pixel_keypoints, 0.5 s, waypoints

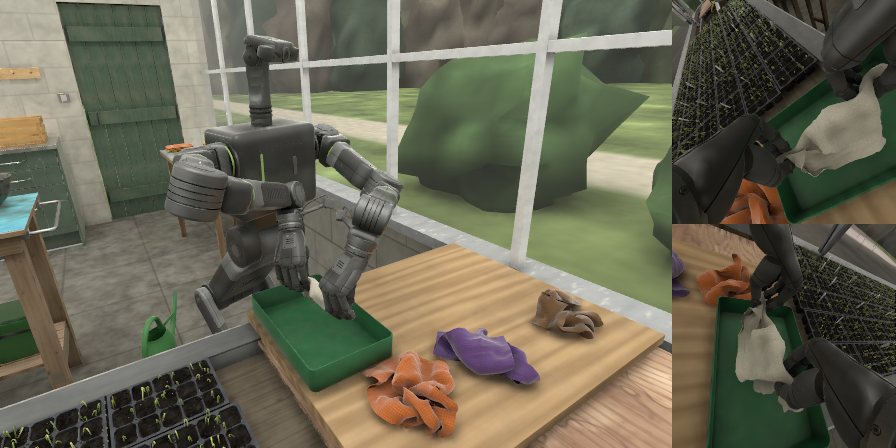R -75 149 989, 19 87 45, -6 47 -88, 1, tips 16 40 123, 21 57 124, 4 56 125, -12 52 122, -28 54 109. L 16 187 873, 19 87 46, 83 -39 39, 1, tips 16 -36 123, 21 -52 125, 4 -52 125, -13 -47 122, -28 -49 109. Base. Camera 1379, -4 -93 -36

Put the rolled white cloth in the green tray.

R452544529465598525464604532t500502499i500498499m500500500r500500500l500500500 L484578526499639522494644527t500495498i500504498m500502499r500499500l500500500 B500500500
